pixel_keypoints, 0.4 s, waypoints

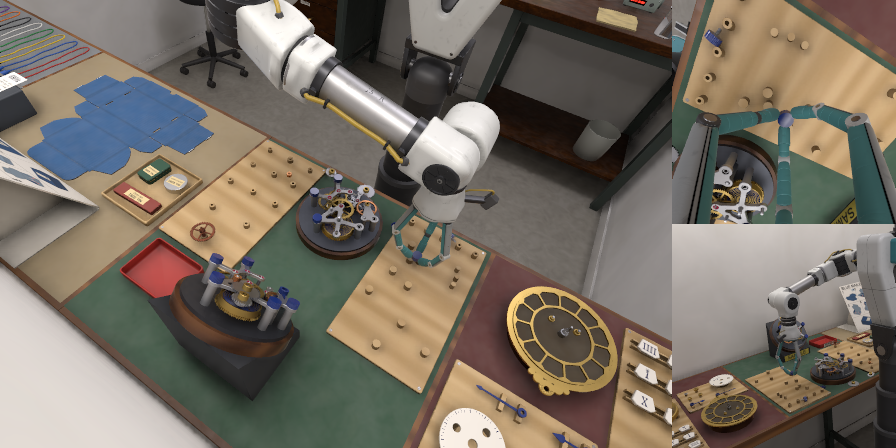R 163 60 743, -6 62 78, -56 63 -54, 15, tips 0 -12 199, 14 8 199, -12 7 199. Camera 1547, 8 -61 -79

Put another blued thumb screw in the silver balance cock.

R554430550544486539547497549t500508497i485492495m515494494
